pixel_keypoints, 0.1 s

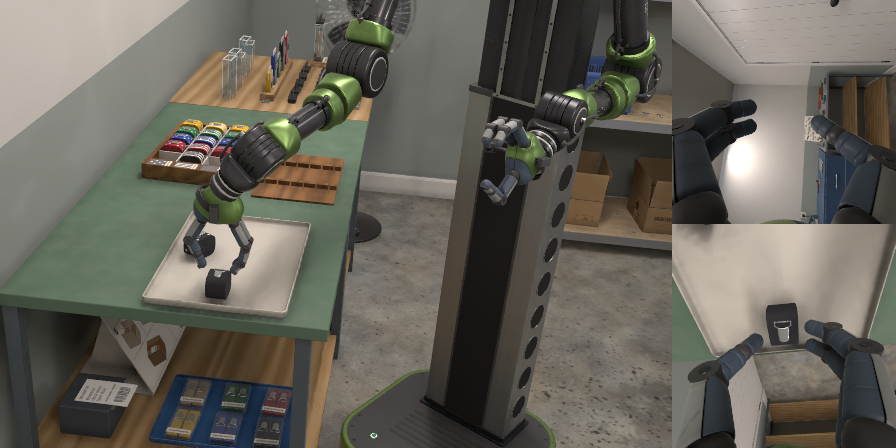R -218 71 1570, -6 90 44, 99 10 -7, 46, tips 0 -32 146, 12 31 146, -12 31 146. L 246 -99 1364, -67 13 -73, -10 96 26, 55, tips 0 37 135, 12 -35 135, -12 -36 136. Base. Camera 845, 7 -89 -44

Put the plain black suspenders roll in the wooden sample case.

R382480505364563505401570505t500500499i500501500m500500500 L687400500646439500653375500t500500500i500500500m500500500 B500500500
